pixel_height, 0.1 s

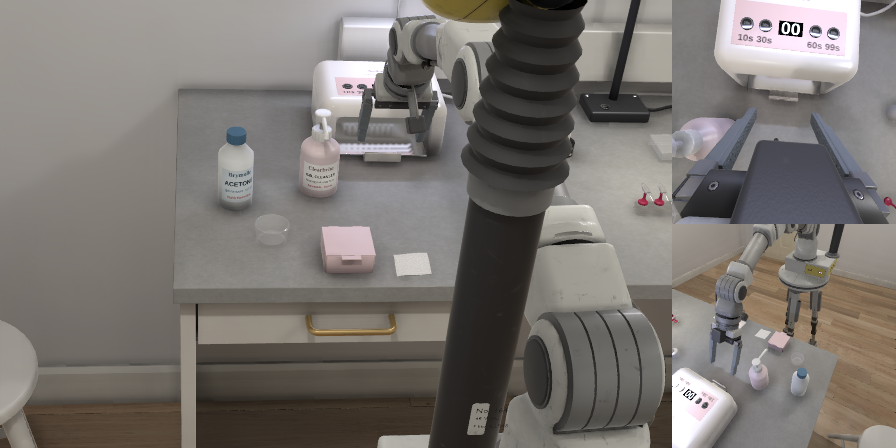R 147 864 1521, -4 88 47, 100 0 9, 80. Camera 944, 4 56 82, 100 -7 0

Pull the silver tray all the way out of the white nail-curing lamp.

R388137068504500501500
